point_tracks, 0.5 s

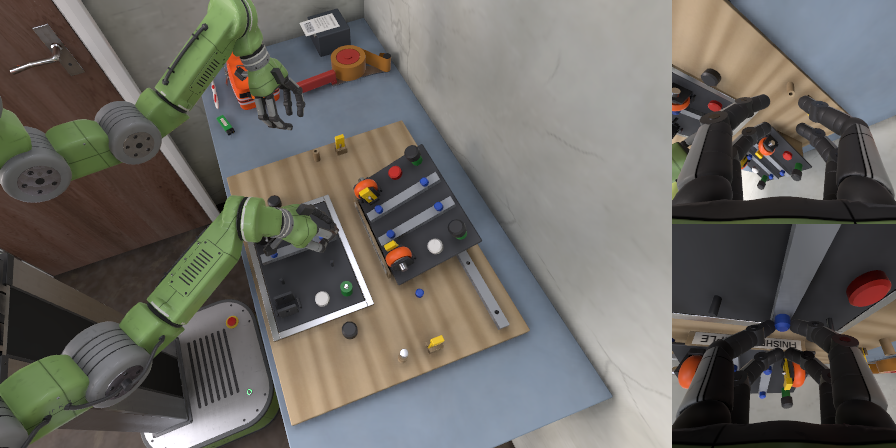R -24 12 904, 55 8 83, -56 -70 44, 14, tips 18 -16 146, 18 14 146, -18 8 144, -18 -8 144. L -116 -259 948, 34 59 73, 51 -77 38, 31, tips 18 23 146, 18 -24 147, -18 -23 147, -18 23 147. Base. Camera 856, -8 -49 -87
0: (291.4, 223.8, 0.804)
1: (328.7, 233.3, 0.896)
2: (320.6, 222.9, 0.911)
3: (0.018, -0.016, 0.146)
4: (0.018, 0.014, 0.146)
5: (-0.018, 0.008, 0.144)
6: (-0.018, -0.008, 0.144)
10: (263.8, 74.0, 0.860)
11: (293.1, 109.9, 0.957)
12: (281.6, 123.8, 0.938)
13: (0.018, 0.023, 0.146)
14: (0.018, -0.024, 0.147)
15: (-0.018, -0.023, 0.147)
16: (-0.018, 0.023, 0.147)
base: (0.000, 0.000, 0.000)

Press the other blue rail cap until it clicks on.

0: (291.4, 223.9, 0.804)
1: (330.0, 234.9, 0.894)
2: (319.5, 221.5, 0.914)
3: (0.018, -0.021, 0.147)
4: (0.018, 0.020, 0.146)
5: (-0.018, 0.017, 0.145)
6: (-0.018, -0.018, 0.145)
10: (263.8, 74.0, 0.860)
11: (293.1, 109.9, 0.957)
12: (281.7, 123.7, 0.938)
13: (0.018, 0.023, 0.147)
14: (0.018, -0.023, 0.147)
